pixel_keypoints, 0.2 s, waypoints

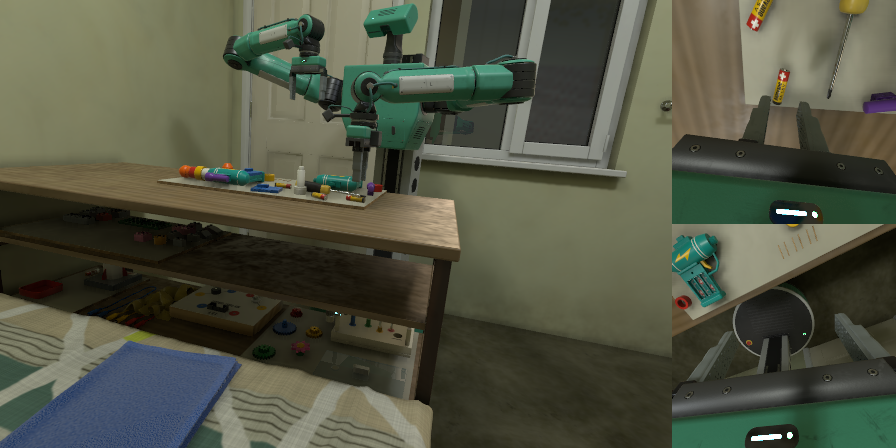R -98 -430 1229, -8 97 23, -85 -18 49, 110. L 59 -120 918, -7 97 24, 38 -20 91, 30. Camera 921, 8 -97 -23

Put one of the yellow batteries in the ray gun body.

R472252500486309500455308500 L523361499523433498516436499
